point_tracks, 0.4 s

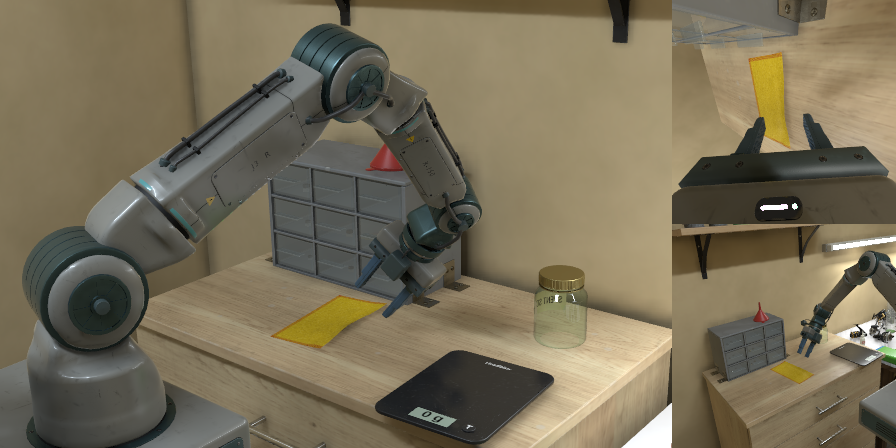R 65 114 1555, -47 64 60, 67 71 -23, 54. Camera 656, -4 -95 -31
0: (415.1, 247.0, 1.483)
1: (360.1, 277.3, 1.564)
2: (391.5, 311.1, 1.547)

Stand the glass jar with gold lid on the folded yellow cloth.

0: (451.9, 211.1, 1.439)
1: (396.5, 245.9, 1.539)
2: (460.6, 294.0, 1.488)
